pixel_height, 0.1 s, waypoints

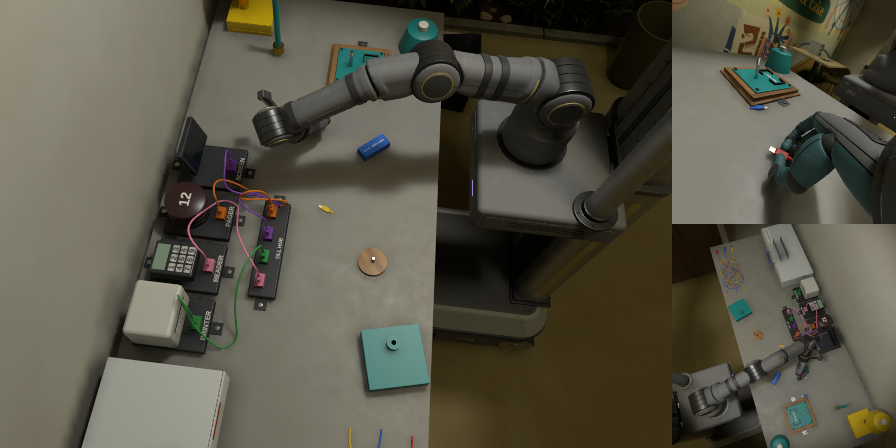R -17 1040 760, -14 90 41, 94 0 33, 1, tips 15 29 90, 15 49 91, 6 37 53. Base. Camera 1047, 4 90 44, 100 -4 0

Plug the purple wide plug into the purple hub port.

R310129000500508500499t500504498i500496498m500500501 B500500500
